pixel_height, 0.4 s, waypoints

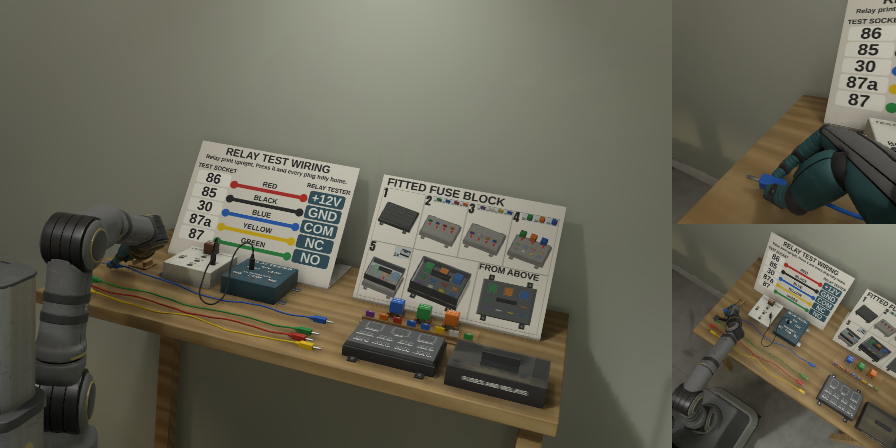R -425 612 1636, -66 72 21, 27 -3 96, 1, tips 13 28 104, 14 47 105, 5 37 61. Base. Camera 640, 3 27 96, 99 -11 0

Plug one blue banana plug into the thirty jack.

R132237088515472454499t503525488i505476488m500500497 B500500500
